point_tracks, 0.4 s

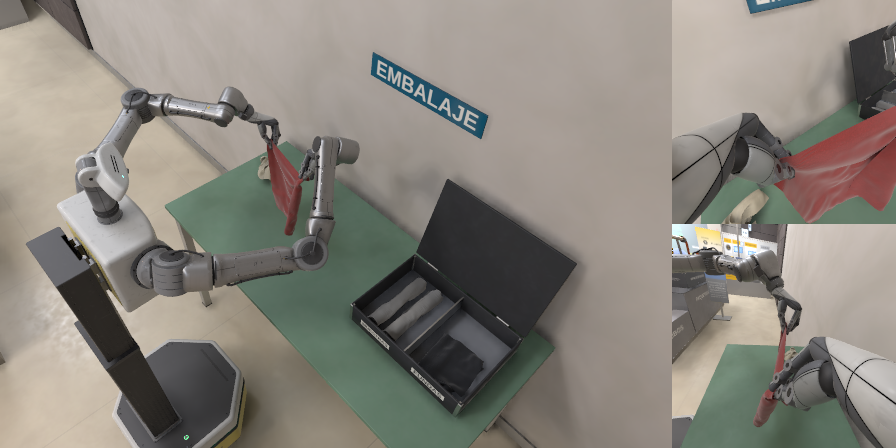R -106 -165 1709, -42 69 58, -32 -72 62, 0, tips 18 50 134, 31 55 136, 6 54 137, -11 51 132. L -245 -303 1893, 14 85 51, -88 35 -33, 0, tips 18 -46 135, 26 -56 136, 6 -53 135, -11 -52 132. Base. Camera 1603, 2 -67 -75
0: (318.4, 148.5, 1.639)
1: (305.2, 177.4, 1.702)
2: (303.7, 173.6, 1.715)
3: (0.018, 0.050, 0.134)
4: (0.031, 0.055, 0.136)
5: (0.006, 0.054, 0.137)
6: (-0.011, 0.051, 0.132)
10: (264.5, 114.3, 1.832)
11: (268.9, 145.0, 1.890)
12: (273.7, 143.5, 1.896)
13: (0.018, -0.046, 0.135)
14: (0.026, -0.056, 0.136)
15: (0.006, -0.053, 0.135)
16: (-0.011, -0.052, 0.132)
base: (0.000, 0.000, 0.000)

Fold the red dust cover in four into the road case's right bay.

0: (319.0, 152.5, 1.658)
1: (305.2, 180.8, 1.720)
2: (303.7, 177.0, 1.733)
3: (0.022, 0.076, 0.121)
4: (0.021, 0.038, 0.128)
5: (0.006, 0.043, 0.131)
10: (266.7, 112.9, 1.813)
11: (269.8, 142.7, 1.882)
12: (274.7, 141.2, 1.888)
13: (0.021, -0.077, 0.120)
14: (0.020, -0.036, 0.127)
15: (0.006, -0.045, 0.131)
16: (-0.011, -0.053, 0.132)
